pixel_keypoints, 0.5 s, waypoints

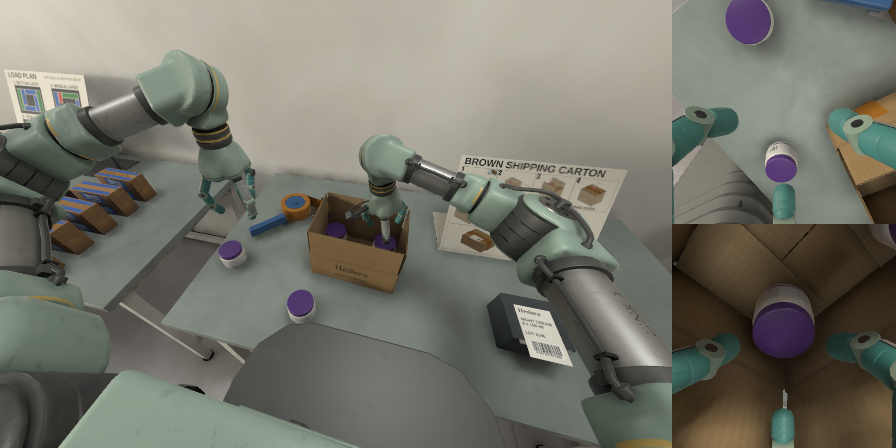R 135 9 626, 20 61 77, 4 -79 61, 70, tips 0 -43 146, 36 21 147, -38 21 146. L -218 -44 514, 0 70 71, 26 -69 68, 71, tips 0 43 146, 38 -22 147, -38 -22 147. Base. Head 14 45. Camera 591, 0 -70 -71

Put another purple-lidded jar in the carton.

R545432311555515319538468359t500492500i508505500m494504500 L386399500414453496394488505t500500500i500500500m500500500 B500500500
